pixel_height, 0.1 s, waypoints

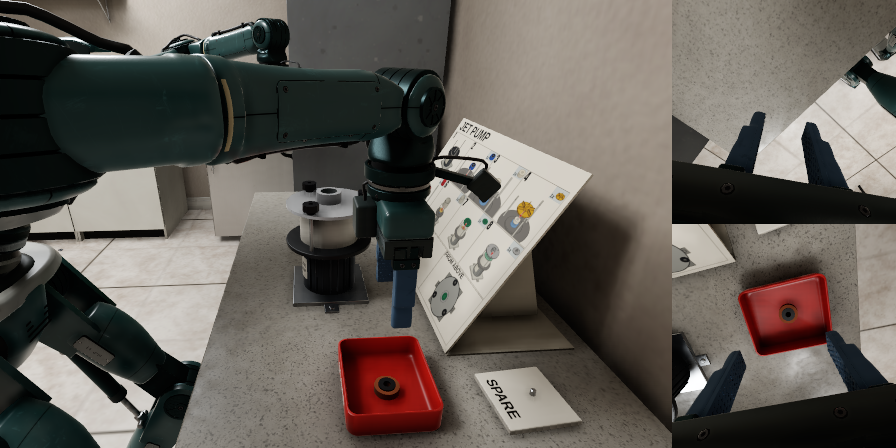R 65 257 399, 1 100 1, 8 1 -100, 80. L -136 187 940, 0 100 -1, -82 -1 -57, 37. Base. Camera 404, 0 40 92, 100 0 0

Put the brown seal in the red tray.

done
